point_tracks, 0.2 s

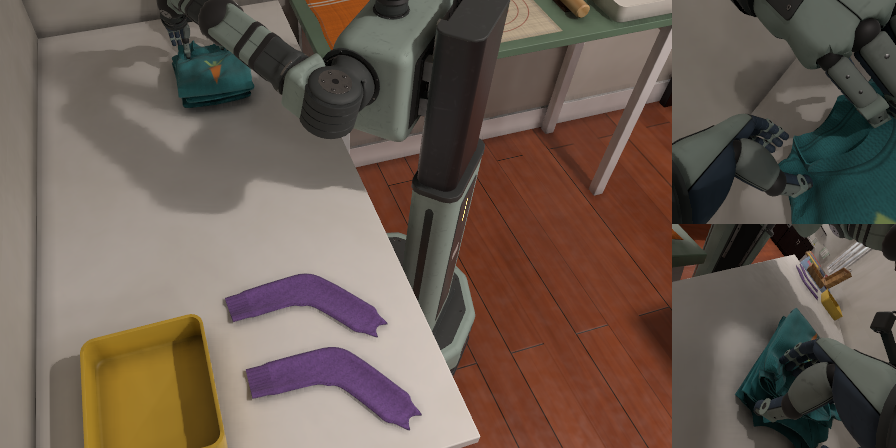R -278 -488 1635, 1 68 73, 15 72 -68, 55, tips 13 5 105, 18 73 105, 3 73 105, -11 74 102. L -393 -459 1615, 3 68 74, 35 68 -64, 54, tips 13 -7 104, 18 -73 105, 3 -73 105, -11 -73 102. Base. Camera 1001, 0 -64 -76
0: (223.3, -5.0, 1.548)
1: (229.4, 30.9, 1.661)
2: (230.3, 45.8, 1.610)
3: (0.013, 0.005, 0.105)
4: (0.018, 0.073, 0.105)
5: (0.003, 0.073, 0.105)
6: (-0.011, 0.074, 0.102)
10: (174.4, 3.8, 1.527)
11: (187.2, 54.1, 1.591)
12: (181.7, 39.9, 1.638)
13: (0.013, -0.007, 0.104)
14: (0.018, -0.073, 0.105)
15: (0.003, -0.073, 0.105)
16: (-0.011, -0.073, 0.102)
base: (0.000, 0.000, 0.000)

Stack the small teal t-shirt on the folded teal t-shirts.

0: (223.2, -5.3, 1.549)
1: (229.3, 30.6, 1.662)
2: (230.2, 45.4, 1.611)
10: (174.2, 3.4, 1.527)
11: (187.0, 53.6, 1.593)
12: (181.5, 39.6, 1.639)
13: (0.013, -0.008, 0.104)
14: (0.018, -0.073, 0.106)
